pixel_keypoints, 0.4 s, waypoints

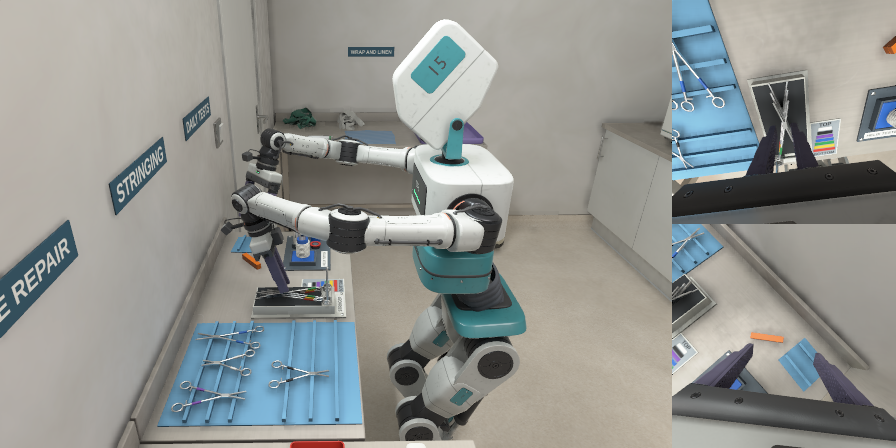R -263 -15 1549, -27 94 20, -63 -33 70, 112. L -139 161 1304, 30 86 41, -1 -43 90, 26. Base. Camera 778, 0 -90 -43

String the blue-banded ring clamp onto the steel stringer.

R426437500 L400556411398610417394626415 B500500500
